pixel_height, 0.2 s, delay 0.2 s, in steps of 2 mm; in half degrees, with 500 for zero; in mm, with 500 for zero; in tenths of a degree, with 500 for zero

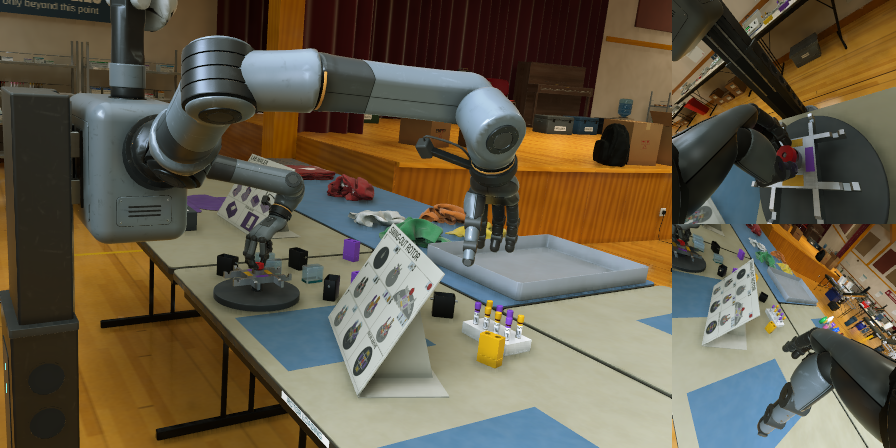R 237 243 948, -1 100 0, 44 1 90, 96, tips 17 -13 122, 29 106 123, 6 107 125, -18 107 121. L -177 523 1714, -2 100 0, 56 1 83, 23, tips 17 -26 124, 25 -65 124, 6 -66 124, -14 -42 57. Base. Camera 1425, 2 23 97, 100 -8 0

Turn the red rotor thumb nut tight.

R478248591t500500500 L257262451500469500502t500501500i500499500m500499500r500501501
